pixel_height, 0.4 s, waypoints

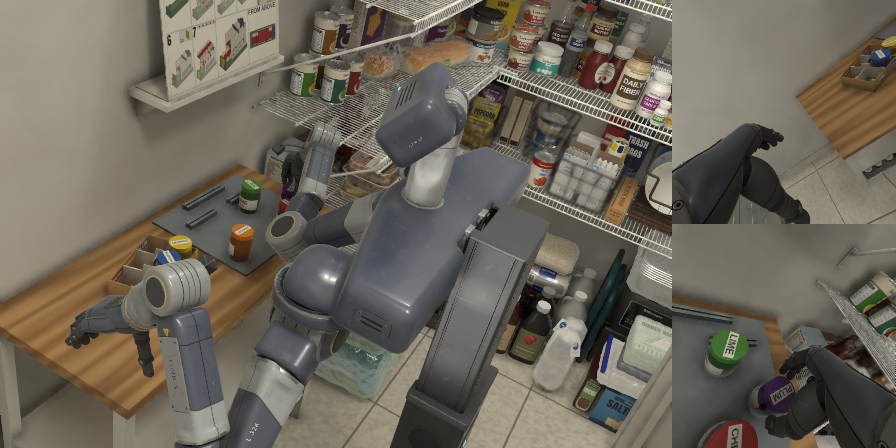R 63 984 1595, 0 100 0, -33 0 94, 61, tips 15 9 124, 24 85 125, 7 84 125, -10 40 66, -21 39 59. L -188 829 788, 0 100 0, 87 0 -50, 96, tips 15 12 123, 21 -106 124, 4 -106 125, -13 -107 122, -28 -104 102. Base. Camera 1070, 10 56 82, 98 -18 0

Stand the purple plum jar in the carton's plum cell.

R291186086500500500483t500509500i500491500m500491500r500500499l500500500 L118350241500500500500 B500500500
